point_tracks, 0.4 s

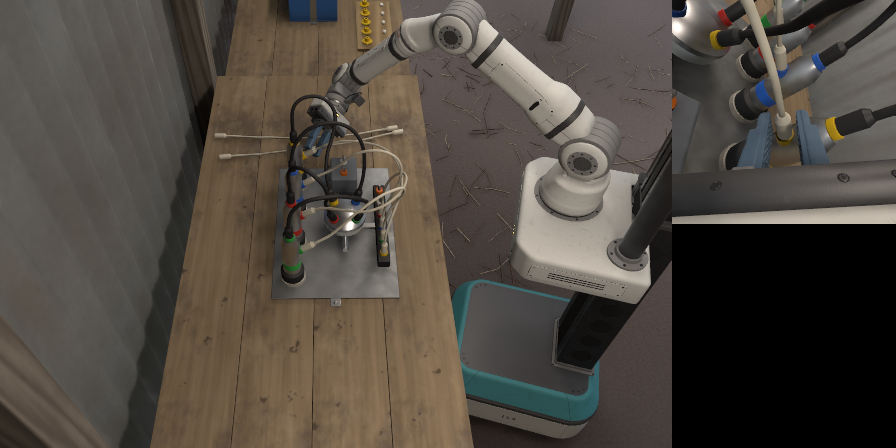R -58 -192 1544, -40 86 -32, -57 -51 -64, 22. Base. Camera 2057, 0 -63 -77
0: (331.5, 109.8, 1.582)
1: (317.2, 152.3, 1.557)
2: (307.3, 142.5, 1.530)
base: (0.000, 0.000, 0.000)

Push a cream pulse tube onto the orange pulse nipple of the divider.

0: (332.4, 106.7, 1.587)
1: (318.2, 148.9, 1.562)
2: (308.3, 139.2, 1.535)
